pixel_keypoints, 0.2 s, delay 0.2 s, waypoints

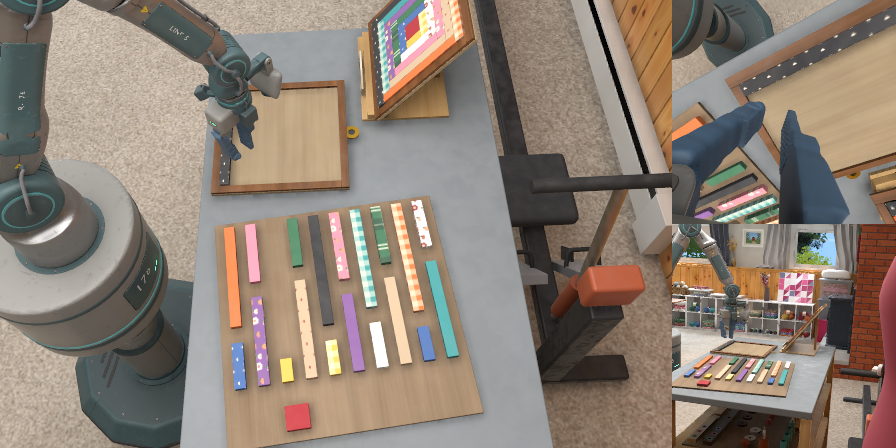R -192 -170 1326, 2 49 87, 64 -68 36, 25. Base. Camera 1163, -4 -48 -88

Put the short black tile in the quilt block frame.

R406341485411408485421383488 B500499500
